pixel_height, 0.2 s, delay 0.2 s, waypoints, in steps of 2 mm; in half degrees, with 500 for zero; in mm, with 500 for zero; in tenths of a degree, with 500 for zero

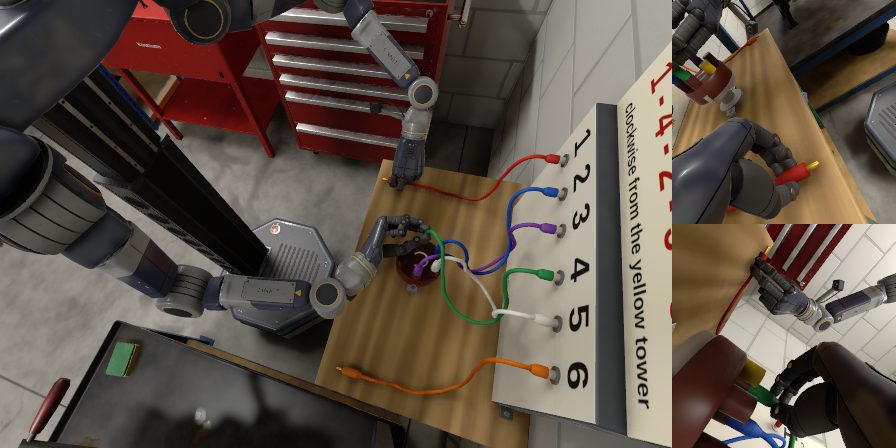R 101 633 270, 99 6 12, -12 -1 99, 3, tips 14 36 125, 24 55 125, 7 52 128, -10 43 57, -21 41 52. L 73 772 489, -9 100 2, 22 0 98, 10, tips 15 -33 124, 24 -58 125, 5 -58 124, -10 -43 56, -22 -42 51. Base. Camera 1586, -11 90 43, 99 13 0

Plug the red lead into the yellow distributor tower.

R422232476499500499497t502501497i500506499m499508496r500498504l500499504 L396180407500500499490t502473489i497513495m501512494r500500500l501501501 B500500500
